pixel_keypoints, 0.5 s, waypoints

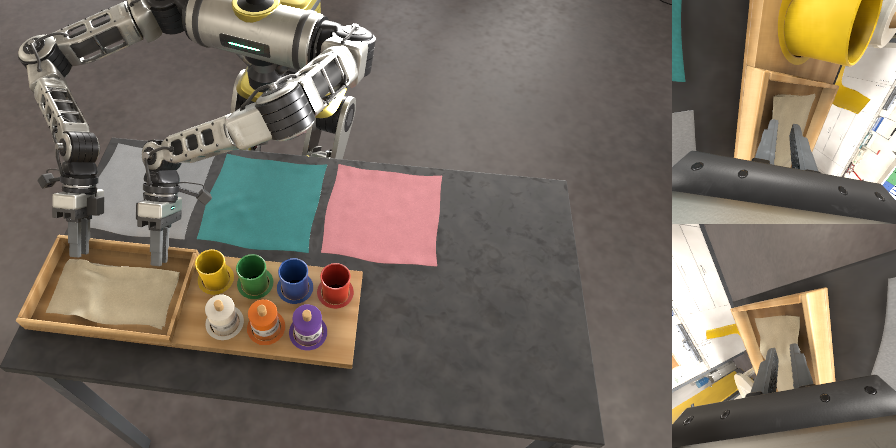R -527 53 1116, -9 98 18, 9 -17 98, 18. L -360 69 1106, -9 98 19, -8 18 -98, 18. Base. Camera 1003, 0 -57 -82

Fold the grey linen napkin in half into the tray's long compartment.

R246417474242509487255498494 L327433472323525484332513491 B500500500
